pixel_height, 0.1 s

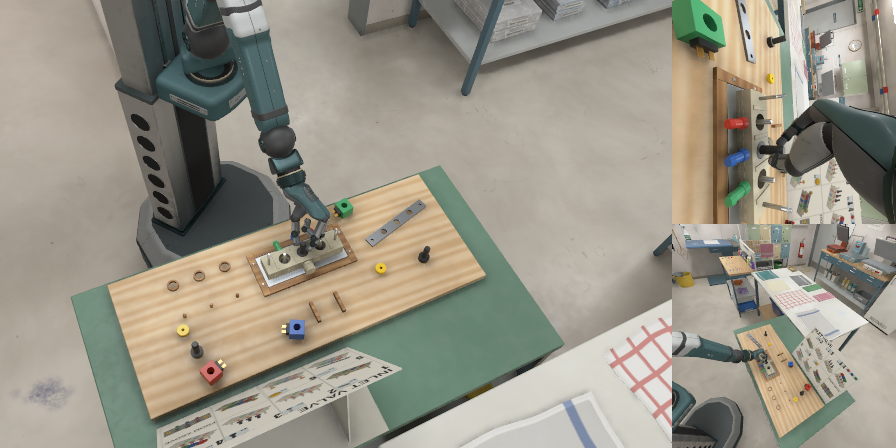R 30 1179 698, -18 81 -55, 89 -10 -45, 8, tips 15 30 124, 16 60 126, 7 45 63. Base. Camera 1264, 7 84 54, 100 -8 0

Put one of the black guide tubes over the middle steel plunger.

R304242085500500500509t500495501i499509500m500497505 B500500500
